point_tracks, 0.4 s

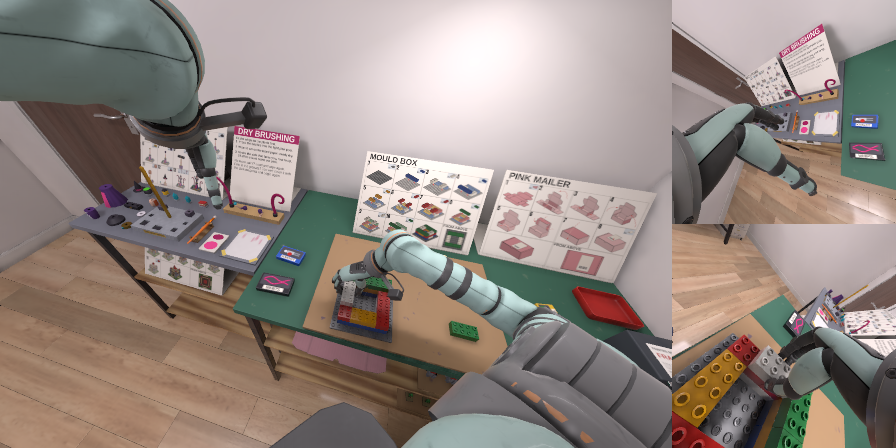R 32 179 595, -6 74 67, -98 -17 11, 25, tips 13 19 104, 19 56 105, 4 57 105. L -197 -61 354, -5 74 67, 52 59 -62, 81, tips 13 10 103, 18 -89 104, 3 -90 105. Base. Camera 599, 5 -74 -67
0: (351.9, 262.0, 0.514)
1: (355.5, 292.0, 0.592)
2: (338.7, 288.5, 0.597)
3: (0.013, 0.019, 0.104)
4: (0.019, 0.056, 0.105)
5: (0.004, 0.057, 0.105)
10: (178.7, 100.3, 0.273)
11: (216.2, 201.6, 0.323)
12: (205.0, 170.2, 0.384)
13: (0.013, 0.010, 0.103)
14: (0.018, -0.089, 0.104)
15: (0.003, -0.090, 0.105)
base: (0.000, 0.000, 0.000)

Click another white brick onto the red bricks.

0: (350.9, 266.1, 0.524)
1: (352.2, 294.4, 0.603)
2: (341.1, 292.2, 0.606)
3: (0.016, 0.051, 0.092)
4: (0.017, 0.037, 0.098)
5: (0.004, 0.046, 0.101)
10: (179.3, 100.2, 0.274)
11: (216.5, 201.2, 0.324)
12: (205.4, 170.0, 0.386)
